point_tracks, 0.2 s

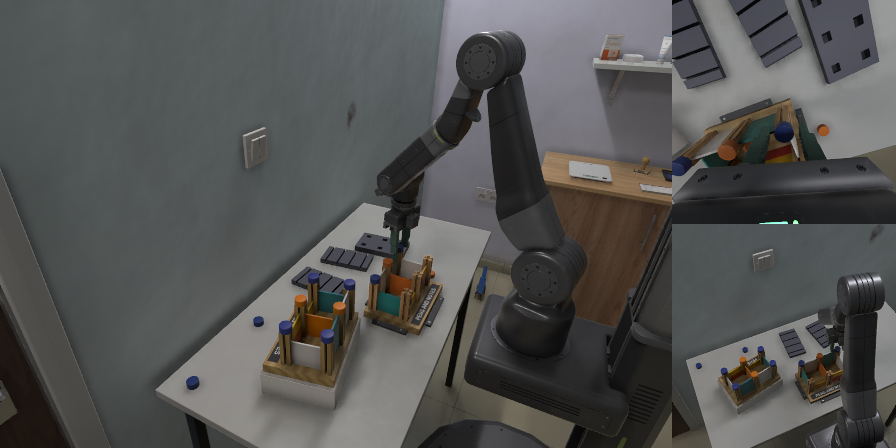R 183 64 1204, -1 88 47, 68 -34 64, 41. Base. Camera 747, 1 -88 -47
0: (402.0, 207.7, 1.147)
1: (392.2, 249.1, 1.184)
2: (404.7, 241.1, 1.223)
base: (0.000, 0.000, 0.000)

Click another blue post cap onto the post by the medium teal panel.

0: (402.1, 202.9, 1.140)
1: (392.2, 244.8, 1.177)
2: (404.8, 236.9, 1.216)
